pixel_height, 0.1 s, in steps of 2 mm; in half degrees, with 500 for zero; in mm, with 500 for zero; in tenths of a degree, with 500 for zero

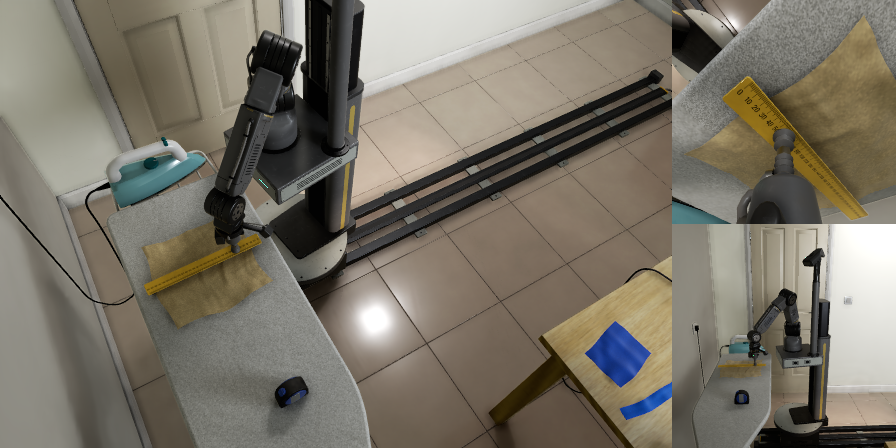R -218 1186 704, 0 100 0, 13 0 -99, 0. Base. Camera 2091, 3 83 55, 100 -4 0

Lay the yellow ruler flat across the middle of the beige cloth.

R235250450500500500500 B500500500
